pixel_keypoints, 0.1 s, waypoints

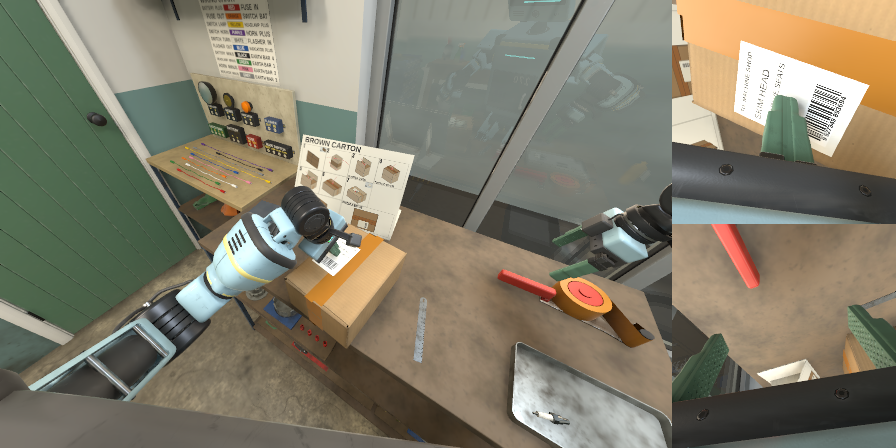R 505 75 504, -27 53 80, -61 55 -57, 110. L -2 71 590, 26 46 85, -60 77 -23, 0. Base. Head 6 43. Camera 599, 0 -73 -68

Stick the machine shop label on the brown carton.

R792507501722522501720577501 L473531478487561481491552482 B500500500 E498500
